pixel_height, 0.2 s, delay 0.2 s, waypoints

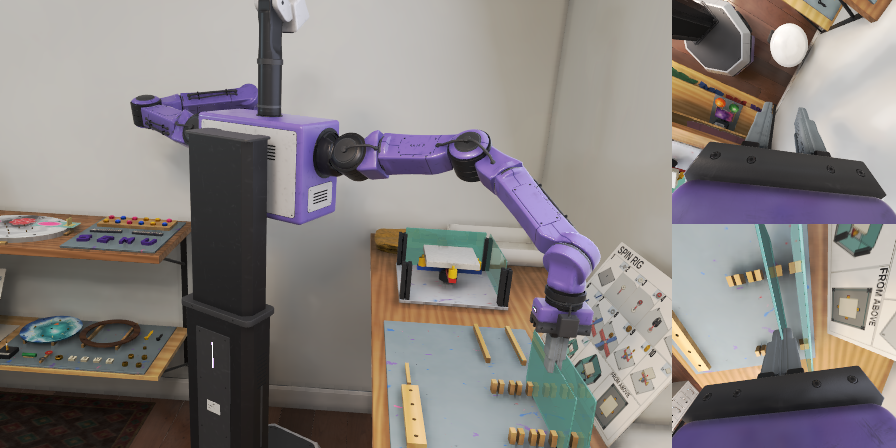R 429 540 955, 0 100 0, 100 0 -5, 2. L -280 373 1974, 0 100 0, -23 0 97, 33. Base. Camera 666, 1 29 96, 100 -5 0

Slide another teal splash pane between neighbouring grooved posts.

R558328197500500500498 L249158293500501500500 B500500500
